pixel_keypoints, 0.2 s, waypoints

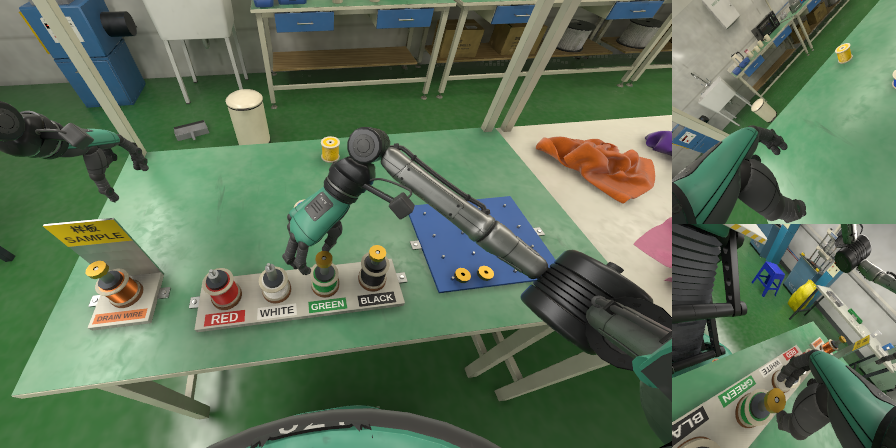R -33 62 531, -1 63 78, -84 41 -35, 36, tips 4 24 123, 24 75 126, 6 74 126, -10 40 66, -21 39 60. L -419 -89 585, 0 62 78, -16 77 -61, 74, tips 15 -2 125, 23 -91 125, 7 -91 125, -10 -40 66, -22 -39 59. Base. Head -8 49. Camera 569, 1 -63 -78

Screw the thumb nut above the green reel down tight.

R486484504502537505473560502t512495502i500500500r500500500l500500500 L253352496279455499305410493t500499500i500500500m500500500r500500500l501500499 B500500500 E499500
